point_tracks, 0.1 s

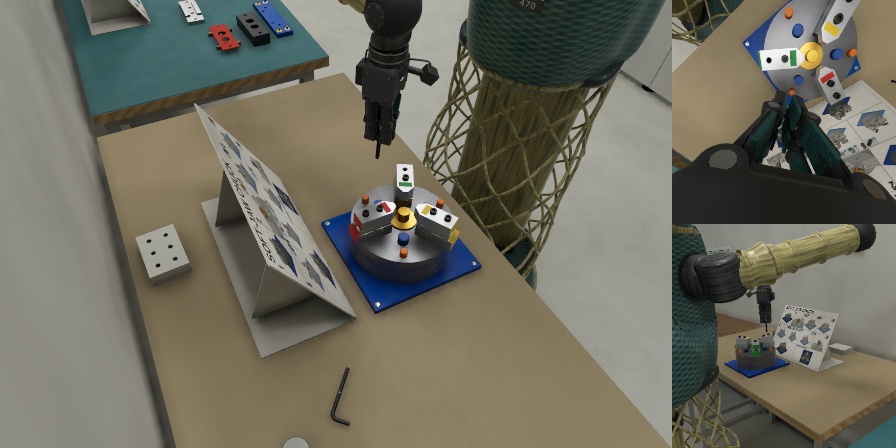R 81 -171 902, -1 65 76, -42 68 -60, 6. Base. Camera 832, 1 -65 -76
0: (385.0, 72.3, 0.811)
1: (381.7, 126.0, 0.910)
2: (376.4, 134.1, 0.894)
base: (0.000, 0.000, 0.000)

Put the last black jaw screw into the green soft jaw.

0: (409.6, 80.5, 0.840)
1: (403.1, 132.4, 0.938)
2: (401.1, 138.9, 0.925)
